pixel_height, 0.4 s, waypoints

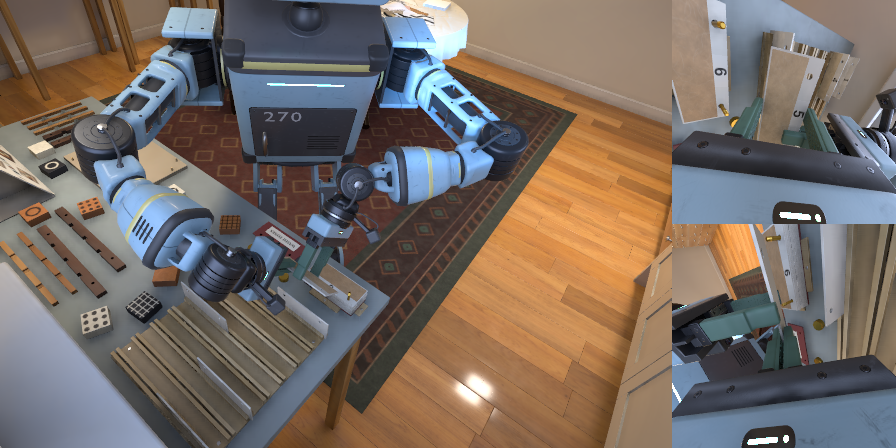R -46 649 506, 48 64 60, -40 77 -50, 2. L -3 654 496, -39 76 -51, -49 -64 -59, 57. Base. Camera 767, 6 71 70, 100 -8 0

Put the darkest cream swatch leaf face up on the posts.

R287265118500500500522 L307271113500500500494 B500500500
